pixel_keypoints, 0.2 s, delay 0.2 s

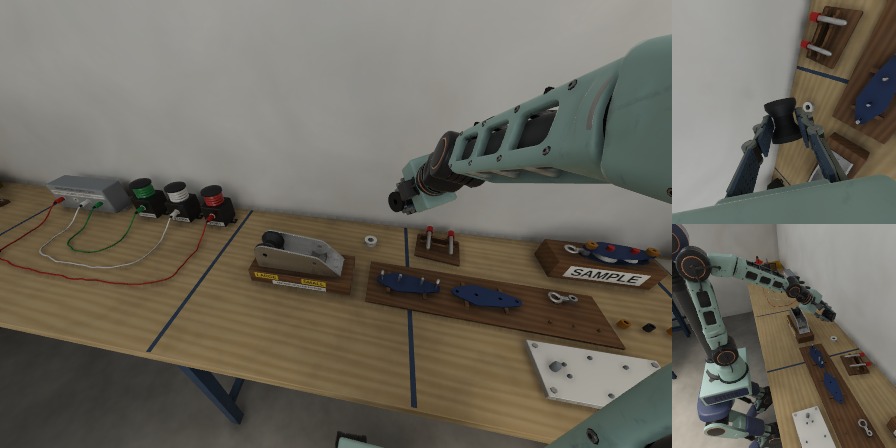R 174 -63 635, -1 10 99, 31 95 -9, 39. Base. Camera 616, 0 -77 -64

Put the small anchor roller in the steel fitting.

R549444483538461482543471486 B500500500
